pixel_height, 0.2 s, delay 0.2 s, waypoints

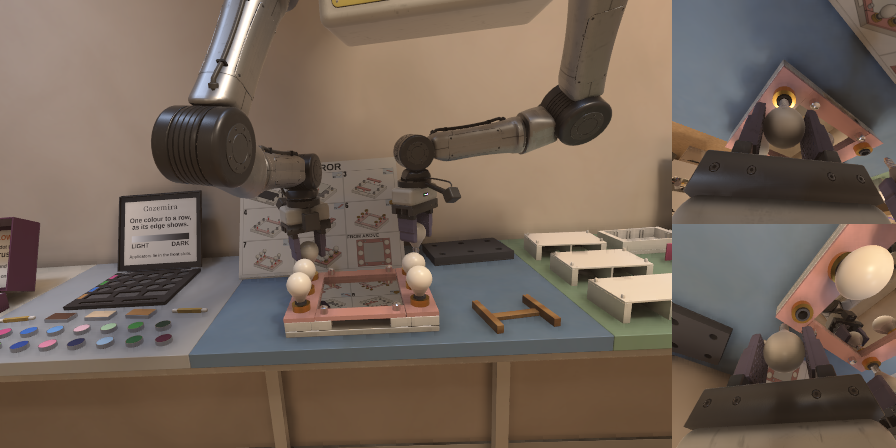R 154 240 839, 0 100 0, -72 0 -70, 43. L -81 261 829, 0 100 0, 92 0 39, 43. Base. Camera 361, -2 24 97, 100 8 0

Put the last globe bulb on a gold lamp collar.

R410234123500475500497 L307251100501500500498 B500500500
